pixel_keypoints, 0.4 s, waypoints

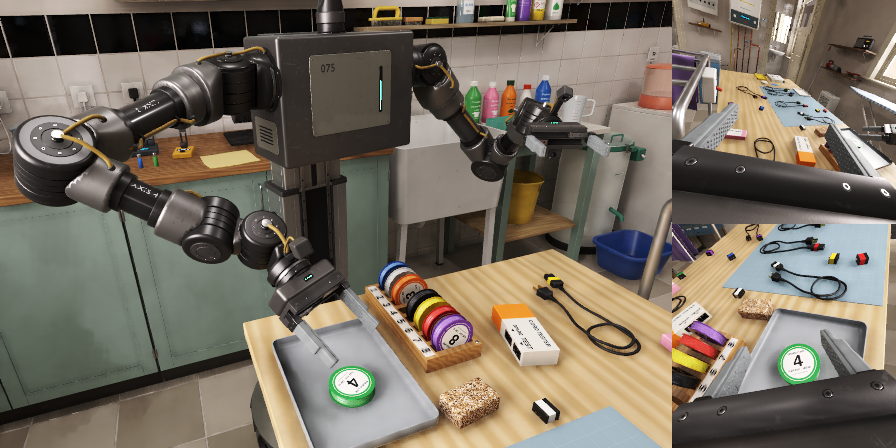R 22 169 657, 68 69 -27, -63 35 -69, 88. L 464 -145 879, -5 47 -88, -100 -1 5, 110. Base. Camera 509, -3 -91 -40

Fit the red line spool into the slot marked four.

R532516521589598540537644581 L712362500701389500769389500
